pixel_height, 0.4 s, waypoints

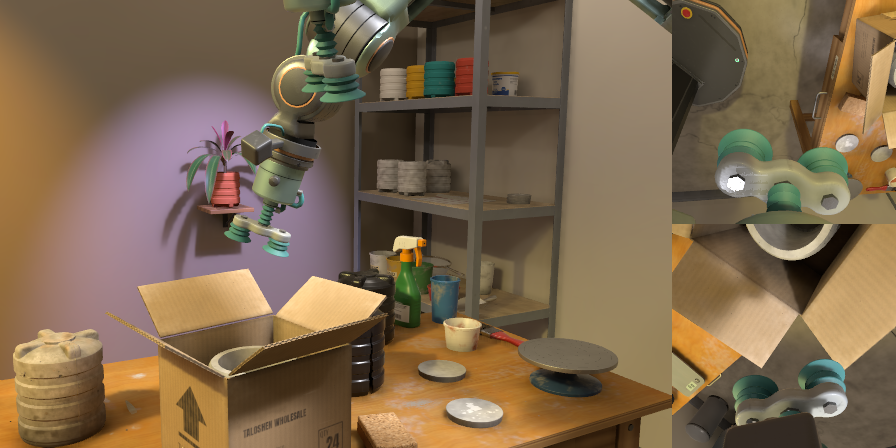R -93 133 750, -33 94 9, 94 34 -7, 40. L -3 -29 486, 13 96 24, -32 -19 93, 40. Camera 478, 0 14 99, 100 0 0

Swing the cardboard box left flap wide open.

done
